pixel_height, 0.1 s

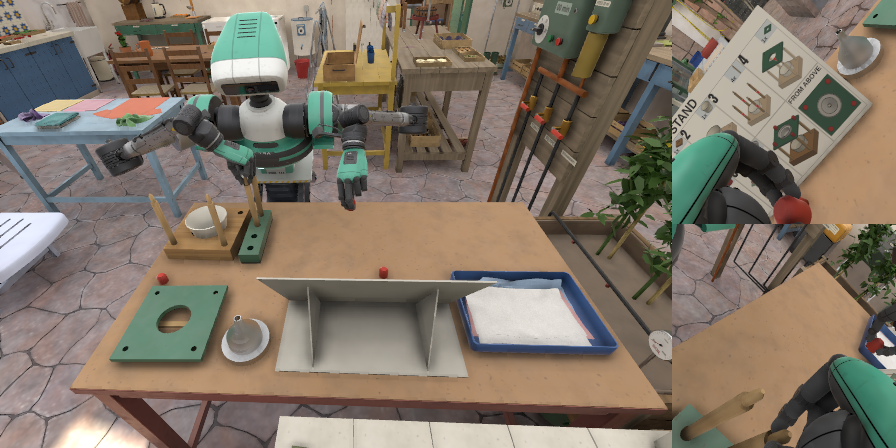R -281 482 804, -1 100 0, 99 1 16, 0, tips 15 34 124, 16 55 126, 7 43 65, -10 41 58, -21 40 52. L 21 496 696, 11 99 -12, 22 10 97, 17, tips 15 -30 124, 23 -61 125, 6 -62 126, -10 -43 56, -22 -42 51. Base. Camera 696, -2 63 77, 100 3 0

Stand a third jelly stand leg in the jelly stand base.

R245175226500500500499t501505499i500495499m500501501r500501501l500501500 L349201200500500500485t501480494i498510496m500510495r500500500l500500500 B500500500
